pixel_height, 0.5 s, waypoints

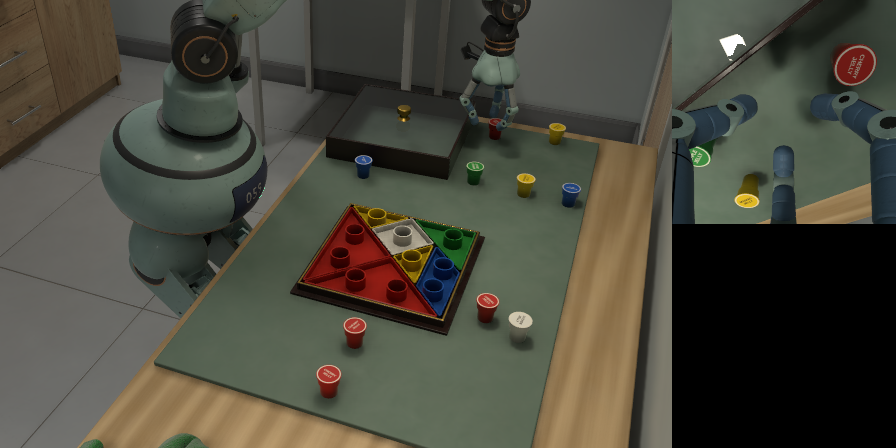R 322 765 1416, 0 100 0, 100 0 8, 46, tips 0 -31 146, 27 15 147, -27 15 147. Base. Camera 857, 0 59 81, 100 0 0

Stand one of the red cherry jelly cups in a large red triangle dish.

R497114066500491500499t500500500i500500500m500500500
